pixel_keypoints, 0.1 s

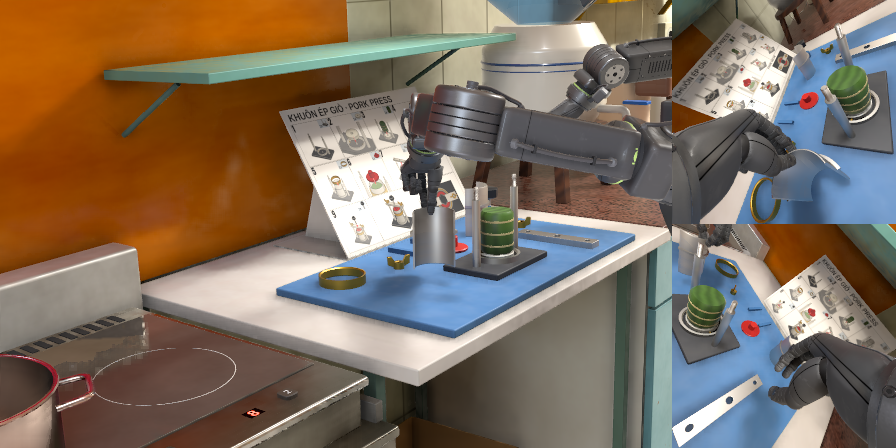R 431 -133 1857, 5 97 24, -96 -3 29, 19, tips 13 23 104, 20 55 105, 5 55 105, -8 34 56, -18 33 50. L 166 -29 1647, 6 97 23, 10 22 -97, 0, tips 13 -34 104, 20 -45 106, 6 -45 105, -8 -33 51, -17 -33 46. Base. Camera 533, -5 -97 -24

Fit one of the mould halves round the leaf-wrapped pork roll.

R715309500726399499703399500t500500500i499500500m500500500r500500500l500500500 L579365525583465525579462524t501492497i499504499m500504498r500500498l500500499 B500500500
